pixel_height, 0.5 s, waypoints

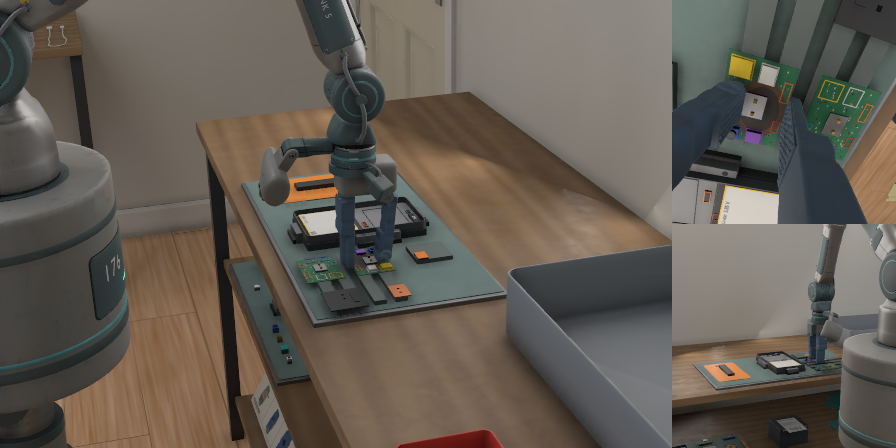R -1 676 1484, -4 100 -1, -97 -4 -25, 35. Base. Camera 706, -1 39 92, 100 4 0

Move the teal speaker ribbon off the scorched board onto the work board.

R351254033500500500493 B500500500
